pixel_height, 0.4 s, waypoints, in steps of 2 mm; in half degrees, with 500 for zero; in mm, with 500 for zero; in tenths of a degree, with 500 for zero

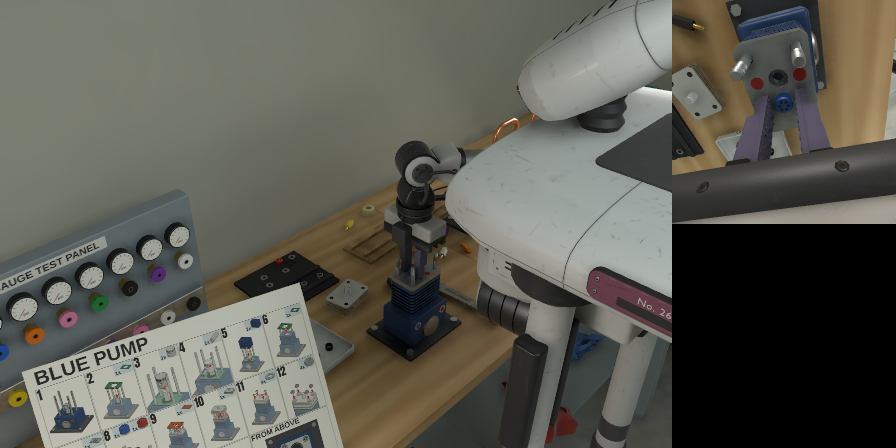R 119 773 1034, -1 100 0, 69 0 -73, 22. Base. Camera 1751, -2 54 84, 100 3 0

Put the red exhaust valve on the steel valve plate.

R412265492500500500508 B500500500
